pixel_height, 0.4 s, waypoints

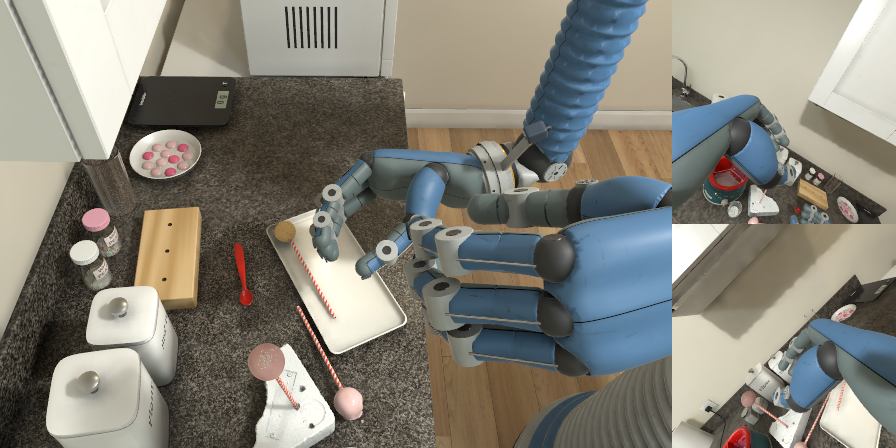R 17 641 488, -58 26 -77, -80 0 60, 43, tips 26 40 198, 37 109 200, 7 110 200, -22 111 194. L 106 381 313, -59 52 62, 78 13 62, 45, tips 26 -39 198, 37 -110 200, 7 -110 200, -22 -112 194. Camera 862, 0 77 64, 100 0 0

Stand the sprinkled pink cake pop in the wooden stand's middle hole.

R302346149489506507499t500500500i500500500m500500500 L463226481500500500499t500500500i500500500m500499500r500500500
